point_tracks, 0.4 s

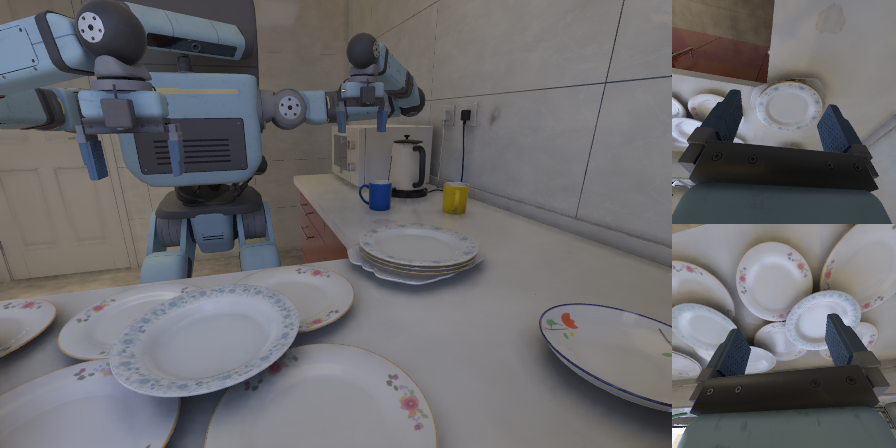R -288 -81 479, 1 95 31, 96 -9 25, 94. L 66 -244 829, 1 95 31, 96 -9 25, 94. Camera 1130, -1 -95 -31
0: (120.8, 78.0, 0.442)
1: (93.5, 169.3, 0.465)
2: (180.4, 165.4, 0.493)
10: (361.6, 74.8, 0.792)
11: (381.9, 126.2, 0.843)
12: (339.3, 127.0, 0.814)

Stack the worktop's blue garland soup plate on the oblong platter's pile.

10: (364.7, 75.0, 0.788)
11: (383.6, 127.2, 0.839)
12: (341.1, 126.8, 0.808)
